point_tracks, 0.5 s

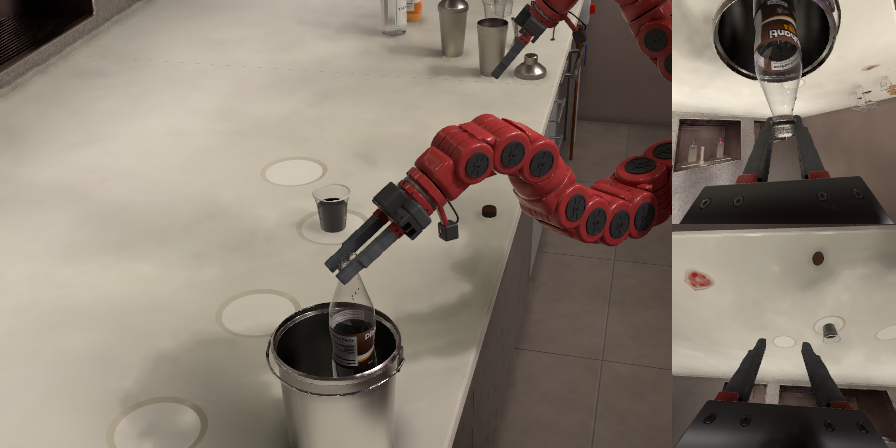R 341 -323 2025, -49 62 61, -40 47 -79, 52. L 6 62 1366, -73 68 -4, 44 42 -80, 26. Camera 1028, -5 -87 -49
0: (536.5, 22.4, 1.951)
1: (505.3, 60.1, 2.053)
2: (496.0, 72.1, 1.996)
10: (402.1, 208.8, 1.371)
11: (346.5, 275.4, 1.348)
12: (332.0, 260.3, 1.384)

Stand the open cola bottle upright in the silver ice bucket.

0: (536.7, 22.4, 1.951)
1: (505.5, 60.0, 2.053)
2: (496.2, 72.0, 1.996)
10: (403.3, 258.3, 1.410)
11: (349.1, 323.5, 1.388)
12: (335.7, 308.5, 1.422)
